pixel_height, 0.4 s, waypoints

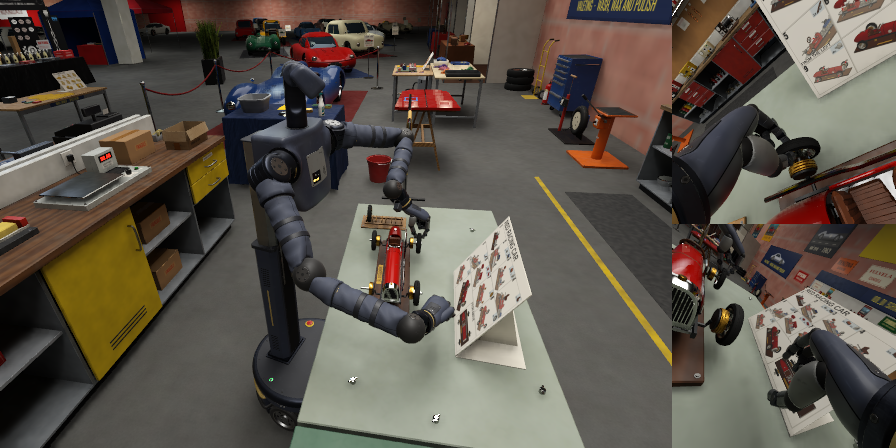R 284 803 839, 34 85 40, 57 -53 63, 35, tips 15 13 124, 14 81 126, 6 43 74, -10 40 66, -22 39 59. L 312 781 1272, 5 100 0, -99 5 13, 4, tips 15 -34 124, 17 -61 126, 6 -44 71, -10 -40 62, -21 -39 56. Base. Camera 892, -1 49 87, 100 3 0

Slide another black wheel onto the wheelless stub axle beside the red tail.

R436316089t500500500i500500500m500500500r500500499l501500499 L415234111500500500496t501485495i502516495m500500496r500500496l500500498 B500500500
